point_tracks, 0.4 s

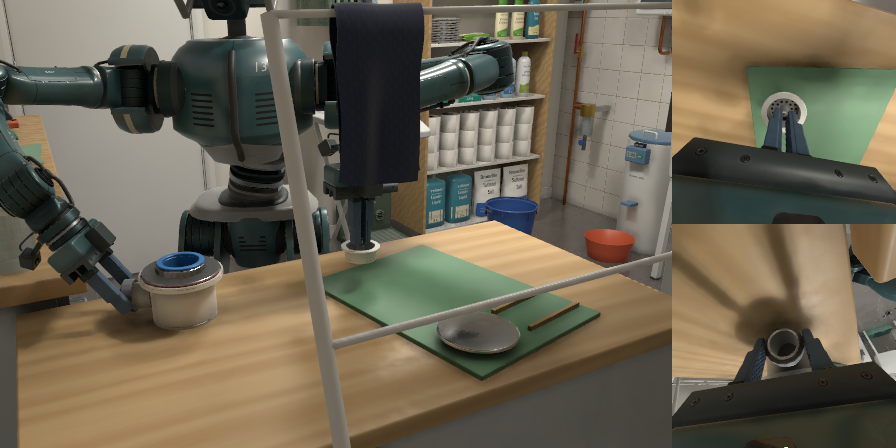R -314 110 948, 60 74 29, -6 -33 94, 50. L 40 19 1022, 0 94 33, 90 -15 41, 7. Base. Camera 444, -2 -94 -33
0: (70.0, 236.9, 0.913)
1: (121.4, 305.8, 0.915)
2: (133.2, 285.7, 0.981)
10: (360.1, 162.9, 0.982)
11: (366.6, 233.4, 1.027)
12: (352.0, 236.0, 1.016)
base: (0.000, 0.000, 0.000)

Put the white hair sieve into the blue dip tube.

0: (70.0, 237.0, 0.913)
1: (122.3, 304.3, 0.920)
2: (132.4, 287.1, 0.976)
10: (309.0, 137.0, 0.942)
11: (317.7, 211.6, 0.987)
12: (303.3, 213.9, 0.977)
